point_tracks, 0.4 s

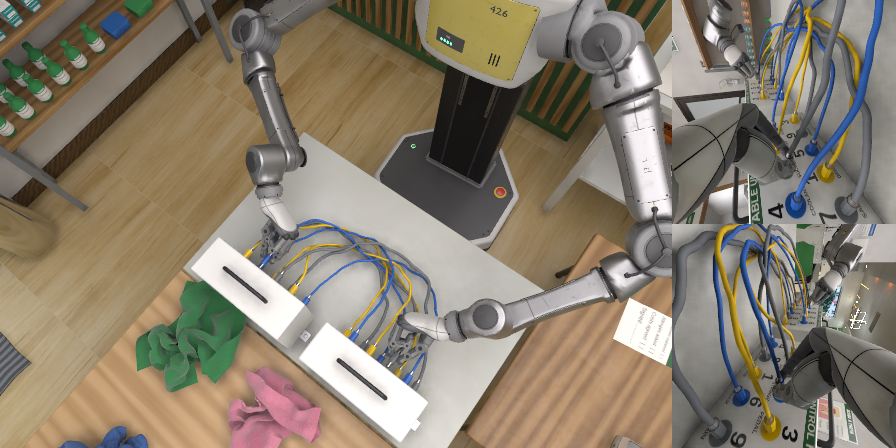R -163 78 1210, -44 83 34, 80 53 -27, 2, tips 16 37 134, 17 62 136, 7 49 67, -12 47 59. L 136 292 1107, -48 81 34, 77 57 -28, 2, tips 16 -37 134, 17 -62 136, 7 -49 68, -11 -47 60. Base. Camera 1252, -8 -35 -93
0: (288.4, 213.7, 1.169)
1: (264.9, 252.3, 1.213)
2: (271.8, 257.2, 1.207)
3: (0.016, 0.037, 0.134)
4: (0.017, 0.062, 0.136)
5: (0.007, 0.049, 0.067)
6: (-0.012, 0.047, 0.059)
10: (424.5, 313.4, 1.065)
11: (399.6, 356.6, 1.104)
12: (391.7, 350.2, 1.110)
13: (0.016, -0.037, 0.134)
14: (0.017, -0.062, 0.136)
15: (0.007, -0.049, 0.068)
16: (-0.011, -0.047, 0.060)
base: (0.000, 0.000, 0.000)

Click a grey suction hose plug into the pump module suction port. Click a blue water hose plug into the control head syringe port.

0: (286.7, 216.8, 1.167)
1: (263.6, 255.5, 1.210)
2: (269.8, 260.0, 1.205)
3: (0.019, 0.055, 0.128)
4: (0.020, 0.044, 0.129)
5: (0.007, 0.049, 0.066)
10: (421.2, 315.9, 1.063)
11: (396.1, 358.8, 1.102)
12: (388.9, 353.0, 1.108)
13: (0.019, -0.056, 0.128)
14: (0.020, -0.044, 0.129)
